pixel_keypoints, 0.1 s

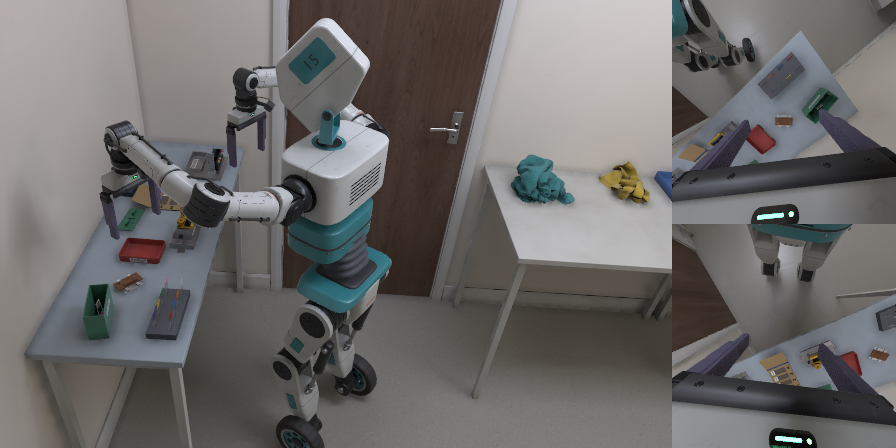R -290 -228 1872, -7 80 60, -55 47 -69, 128. L -534 -7 1526, -7 79 60, -55 47 -69, 128. Base. Camera 1262, 7 -80 -60

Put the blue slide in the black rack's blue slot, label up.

R410346500426382500396408500 L294439500278515500322476500 B500500574
